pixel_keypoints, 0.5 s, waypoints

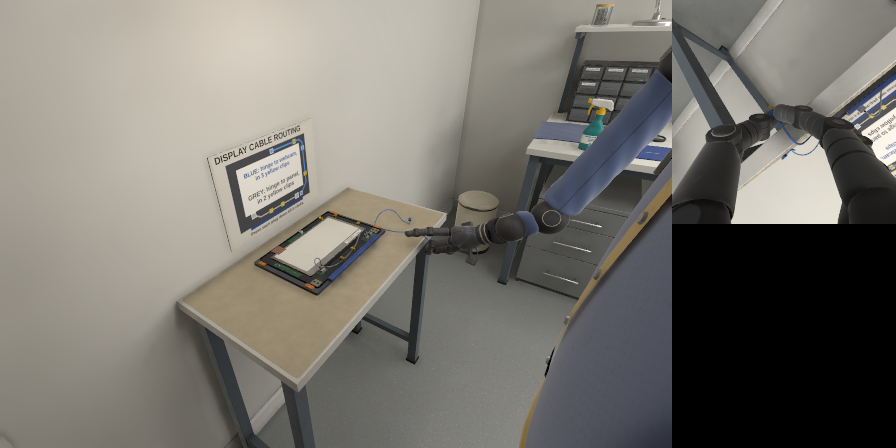R 303 76 1135, -66 25 71, -75 -34 -57, 42, tips 0 -18 180, 15 -4 169, -15 97 175. Base. Camera 1468, -5 -85 -52

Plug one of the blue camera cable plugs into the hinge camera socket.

R633503471601520467592514473t500509497i500496499m500500500 B500500500
